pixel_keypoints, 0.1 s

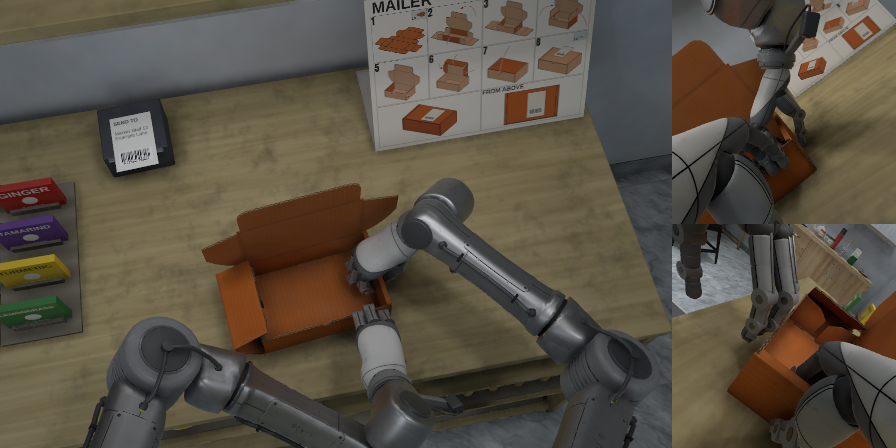R 73 102 1355, 1 41 91, -95 30 -13, 3, tips 17 42 132, 25 62 134, 8 62 133, -10 62 129. L 75 205 1263, -4 20 98, 20 96 -18, 72, tips 11 -7 134, 25 -95 135, 6 -96 135, -11 -95 132. Base. Camera 1298, 0 -41 -91

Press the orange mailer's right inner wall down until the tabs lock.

R543549503545583502536588503t493522491i498488495m499488494r500497498 L554670485552720485539633486t500500500i500500500m500498500r500500500 B500500500
